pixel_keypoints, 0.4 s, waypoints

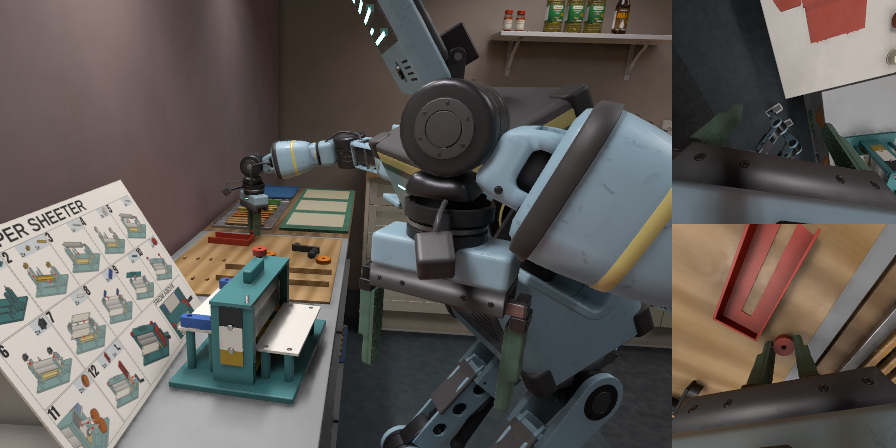R -260 20 1501, -3 96 27, -57 -24 79, 26. L 85 127 412, -3 96 27, -85 -17 49, 110. Base. Camera 471, 3 -96 -27

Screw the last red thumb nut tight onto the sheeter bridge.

R417435471420494474415490468 L608519499 B500500500
